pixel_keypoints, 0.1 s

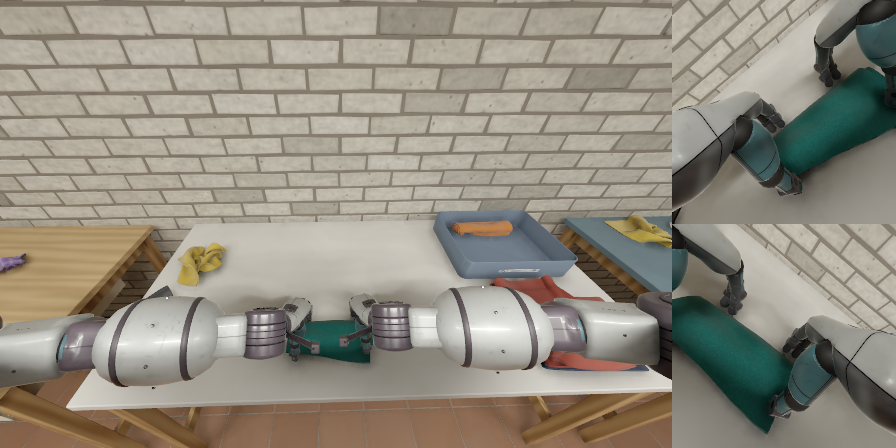R 72 309 704, -1 79 61, -16 -61 78, 94, tips 21 1 153, 30 115 155, 5 115 155. L -101 317 693, 0 79 61, -14 61 -78, 100, tips 21 2 153, 30 -118 155, 6 -118 155. Base. Head 0 38. Camera 1501, 0 -79 -62

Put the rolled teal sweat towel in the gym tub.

R526620500528681505519630496t500503500i500500500m500499500 L460626500460692506469636496t500496500i500502500m500501500 B500500500
